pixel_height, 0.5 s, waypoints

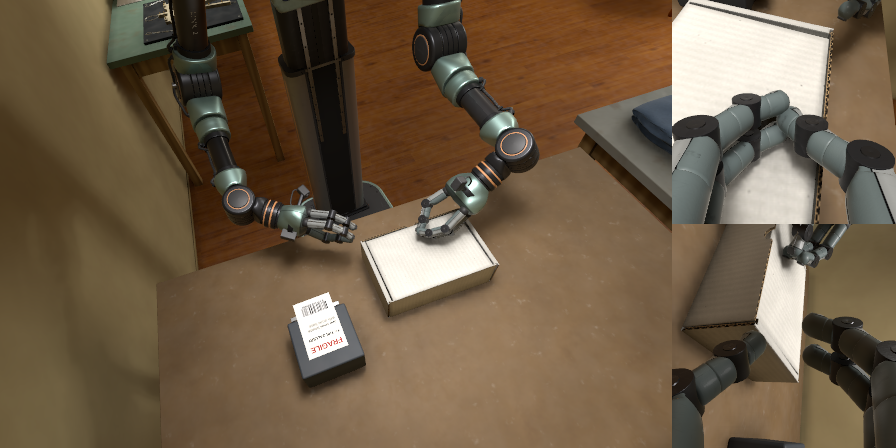R -46 658 436, 95 24 -22, 20 -96 -19, 24, tips 0 -21 146, 12 20 147, -12 20 146. L 117 669 447, -76 56 -34, -45 -7 89, 0, tips 0 4 145, 12 -5 146, -12 -5 146. Base. Camera 763, -9 81 57, 99 10 0

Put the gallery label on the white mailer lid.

R301270113497506486501t500500500i500500500m500499501 L422229091500500500500t500498499i500501500m500501500 B500500500
